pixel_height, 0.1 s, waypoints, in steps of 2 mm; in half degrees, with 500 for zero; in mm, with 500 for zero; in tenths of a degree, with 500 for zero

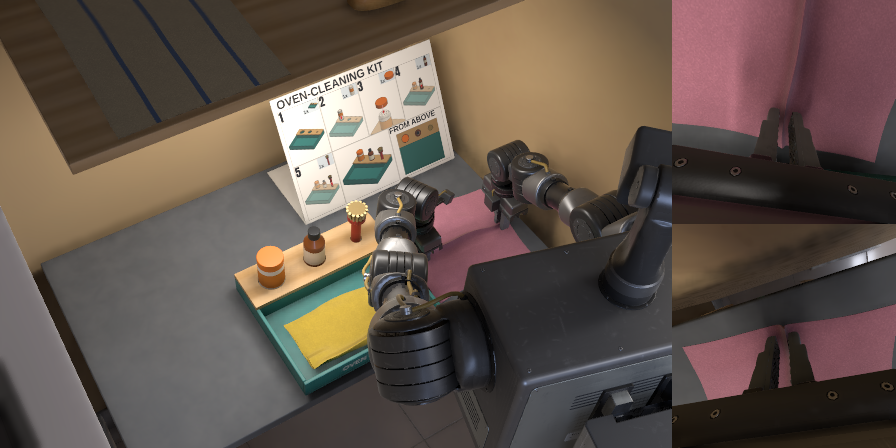R 392 1472 1234, 8 100 4, 45 0 -89, 12. L 204 1471 1138, 16 98 9, 45 0 -89, 13. Base. Camera 2306, 1 77 64, 100 -1 0

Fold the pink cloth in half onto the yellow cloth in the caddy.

R500221415500500501494 L421254415499500500494 B500500500
